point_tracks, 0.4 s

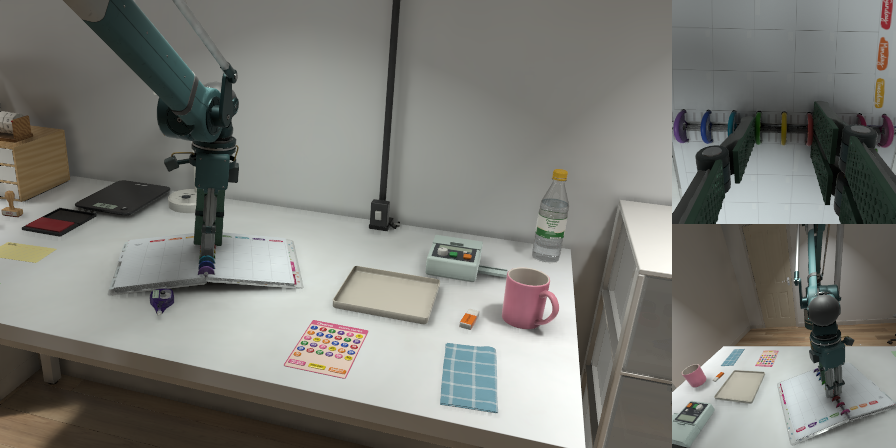R -278 37 1434, -13 92 37, -15 -38 91, 55. Camera 653, 4 -92 -38
0: (210.2, 188.1, 1.391)
1: (206.5, 247.4, 1.400)
2: (207.4, 233.3, 1.469)

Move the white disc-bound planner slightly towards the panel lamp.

0: (225.3, 175.9, 1.379)
1: (212.2, 233.6, 1.389)
2: (212.9, 221.7, 1.449)
